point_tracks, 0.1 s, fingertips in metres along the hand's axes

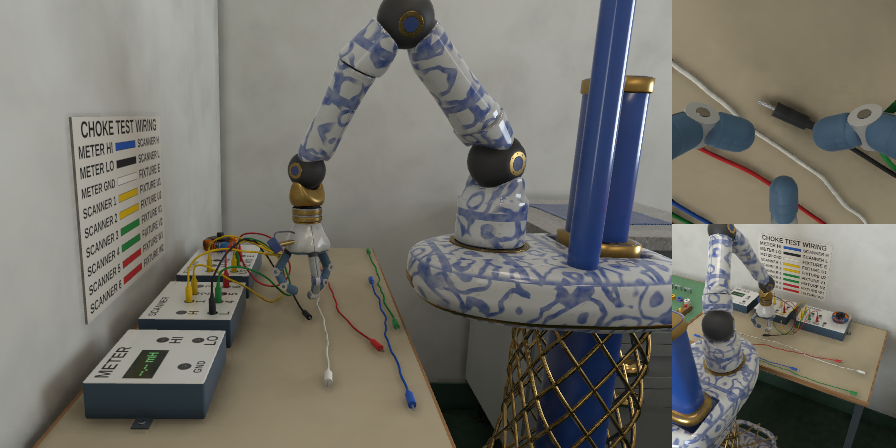R -58 143 1031, 0 99 16, -35 -15 93, 38, tips 0 -27 133, 23 13 133, -24 14 133. Base. Camera 1210, 3 -98 -21
0: (306.2, 235.2, 1.012)
1: (310.8, 297.5, 1.004)
2: (302.3, 289.6, 1.058)
3 thumb: (0.000, -0.027, 0.133)
4 index: (0.023, 0.013, 0.133)
5 middle: (-0.024, 0.014, 0.133)
base: (0.000, 0.000, 0.000)

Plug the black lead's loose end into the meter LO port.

0: (306.1, 236.7, 1.013)
1: (310.6, 299.0, 1.006)
2: (301.9, 290.8, 1.059)
3 thumb: (0.000, -0.028, 0.133)
4 index: (0.024, 0.014, 0.132)
5 middle: (-0.024, 0.013, 0.133)
